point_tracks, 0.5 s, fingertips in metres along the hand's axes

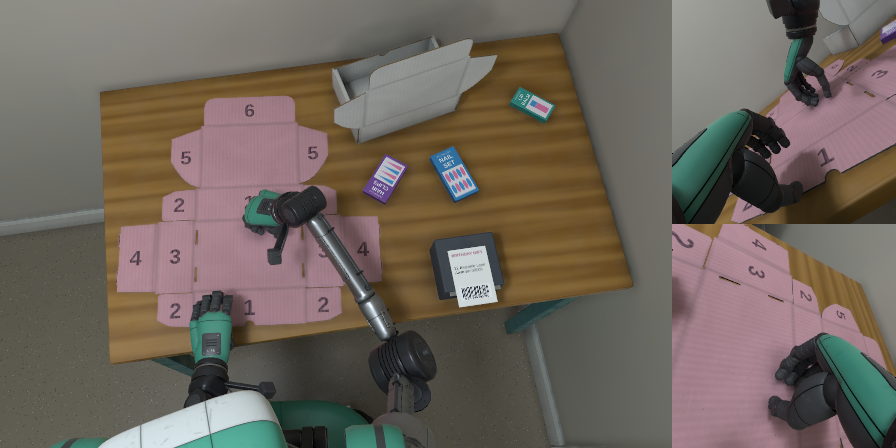R -141 15 1357, 9 35 93, -92 -33 21, 21, tips 15 28 124, 21 63 124, 4 64 125, -12 66 122, -28 69 109. L -214 181 1275, -2 -17 99, 5 98 17, 45, tips 15 -17 124, 21 -77 125, 4 -77 125, -12 -77 122, -27 -79 109. Base. Camera 2111, 0 -31 -95
0: (256.2, 208.9, 1.245)
1: (276.4, 233.6, 1.352)
2: (259.1, 227.1, 1.361)
3 thumb: (0.015, 0.028, 0.124)
4 index: (0.021, 0.063, 0.124)
5 middle: (0.004, 0.064, 0.125)
6 ring: (-0.012, 0.066, 0.122)
7 little: (-0.028, 0.069, 0.109)
10: (216.9, 335.6, 1.156)
11: (227.8, 330.8, 1.280)
12: (225.2, 299.2, 1.269)
13 thumb: (0.015, -0.017, 0.124)
14 index: (0.021, -0.077, 0.125)
15 middle: (0.004, -0.077, 0.125)
16 ring: (-0.012, -0.077, 0.122)
17 little: (-0.027, -0.079, 0.109)
base: (0.000, 0.000, 0.000)

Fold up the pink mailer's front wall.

0: (258.0, 213.3, 1.263)
1: (280.1, 238.3, 1.369)
2: (260.0, 230.9, 1.380)
4 index: (0.021, 0.073, 0.127)
5 middle: (0.003, 0.069, 0.127)
10: (217.0, 335.0, 1.157)
11: (227.8, 330.4, 1.281)
12: (225.3, 298.7, 1.270)
14 index: (0.021, -0.076, 0.125)
